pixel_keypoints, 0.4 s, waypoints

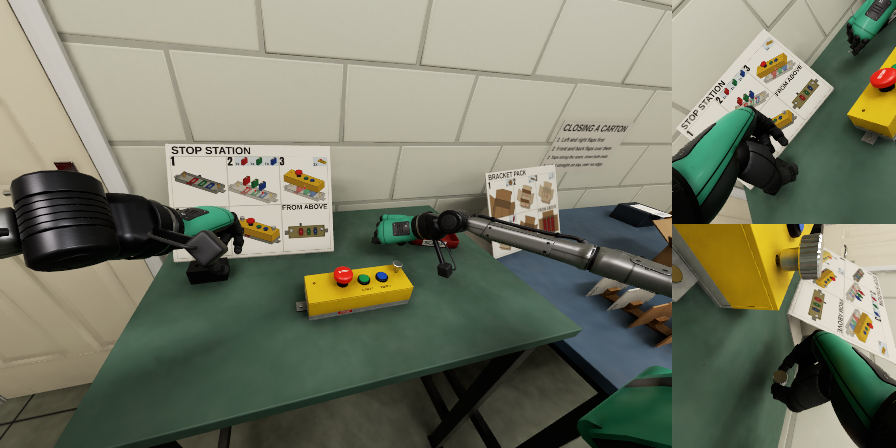R 136 49 654, -7 21 97, -100 -2 -6, 7, tips 15 31 124, 15 62 125, 7 45 63, -10 42 56, -22 42 51. L -185 59 392, -4 68 73, -23 71 -67, 16, tips 15 -25 124, 15 -69 125, 6 -44 74, -10 -40 66, -21 -39 60. Base. Camera 1297, 5 -85 -53

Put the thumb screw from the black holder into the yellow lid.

R553455385545502376539503375t502519493i503481493m500500500r500500500l500500500 L367474500388564496401535504t500500500i499500500m500500499r500500500l501500500
